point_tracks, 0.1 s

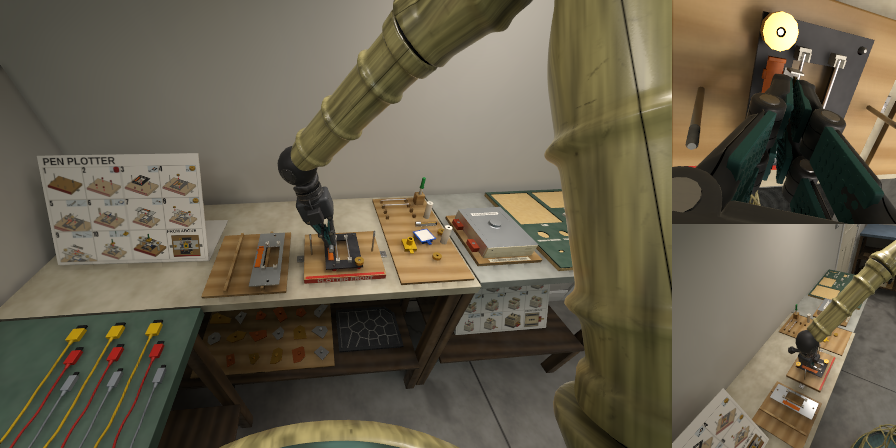R -18 35 709, 29 71 65, 96 -23 -17, 2. Base. Head -3 39. Camera 550, 0 -78 -63
0: (313.9, 202.9, 0.632)
1: (324.9, 236.5, 0.711)
2: (332.4, 234.8, 0.707)
base: (0.000, 0.000, 0.000)
head: (-0.050, 0.679)

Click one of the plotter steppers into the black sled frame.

0: (312.5, 207.5, 0.637)
1: (324.1, 240.1, 0.716)
2: (330.9, 238.2, 0.714)
